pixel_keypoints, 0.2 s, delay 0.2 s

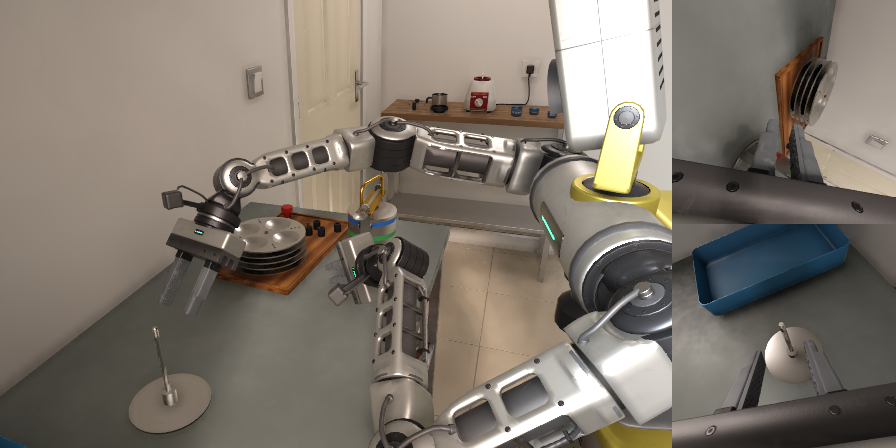R -235 118 749, -36 91 -23, -84 -21 50, 44. L -2 90 925, -49 16 85, -32 -95 -1, 14. Base. Camera 581, -2 -90 -43

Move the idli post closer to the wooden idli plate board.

R366531488347652487318632488 L533563500 B500500500
